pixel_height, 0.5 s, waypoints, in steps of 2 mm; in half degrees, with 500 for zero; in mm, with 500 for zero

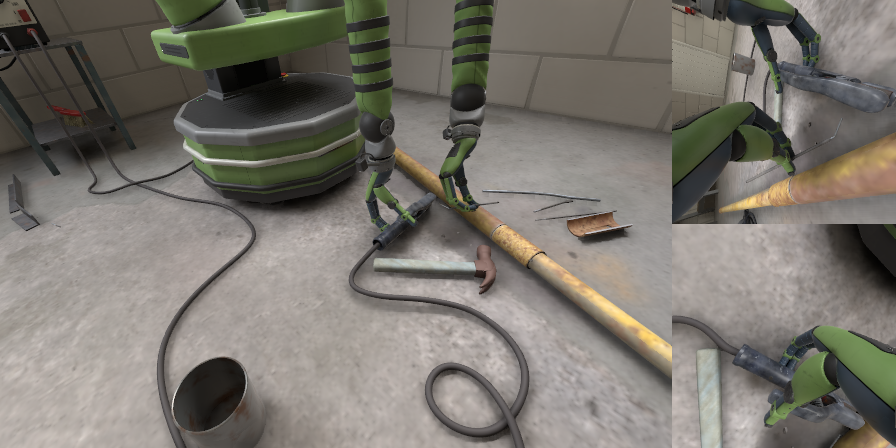R 116 492 612, 52 72 -46, -52 69 50, 66, tips 14 1 148, 23 81 144, 6 82 144. L 288 454 624, 40 81 -42, 82 -12 55, 1, tips 15 -35 146, 23 -51 144, 6 -51 143. Camera 535, -6 61 79, 100 9 0

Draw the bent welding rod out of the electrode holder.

R404228017523500525506t500496498i500504500m500504500 L473193055495500497499t501492500i499504498m500503499
